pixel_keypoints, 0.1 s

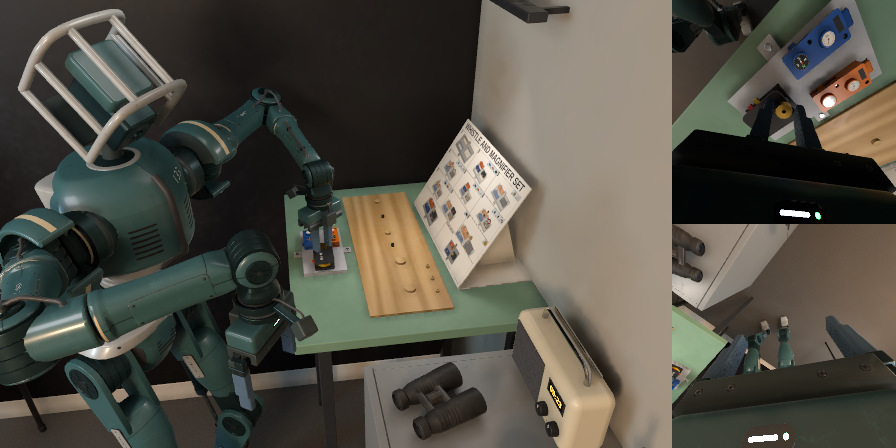R -100 221 861, 4 84 54, -43 50 -75, 110. L -36 53 1513, 4 84 54, 73 -39 56, 29. Base. Camera 904, -4 -84 -54

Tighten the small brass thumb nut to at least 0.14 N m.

R424627500 L483470500493522501477535498 B500500500
